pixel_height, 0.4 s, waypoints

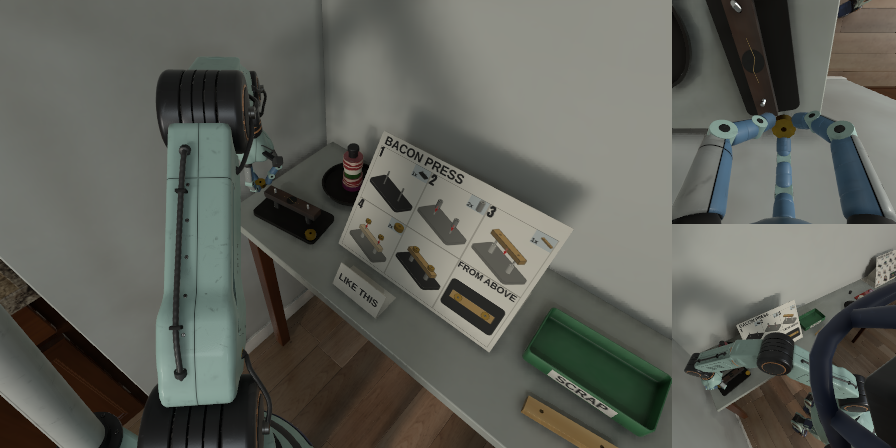R -197 698 745, 1 100 0, -96 1 -29, 22, tips 0 -19 146, 17 9 146, -16 9 146. Base. Camera 811, -1 76 65, 100 1 0

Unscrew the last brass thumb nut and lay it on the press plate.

R254190086500582500485t500510496i487491493m512494494 B500500500
